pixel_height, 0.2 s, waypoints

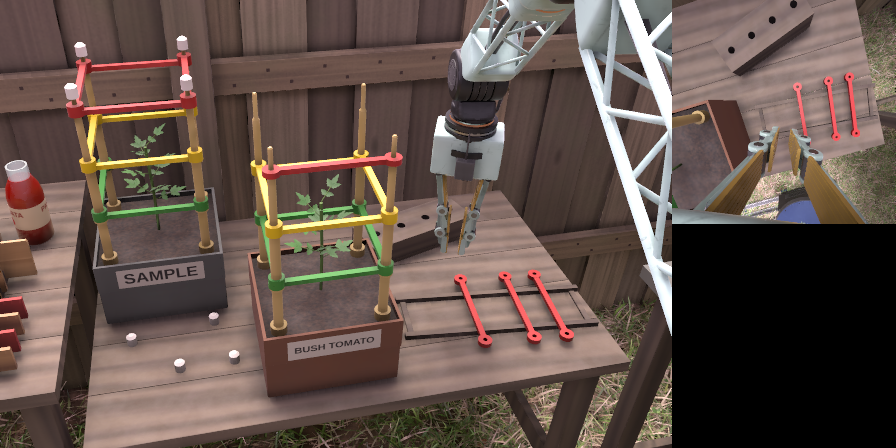R 239 791 1058, -1 100 -1, 98 0 -21, 21. Base. Camera 1000, 1 58 81, 100 -1 0

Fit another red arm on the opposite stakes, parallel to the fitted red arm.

R463255158501483500500 B500500500
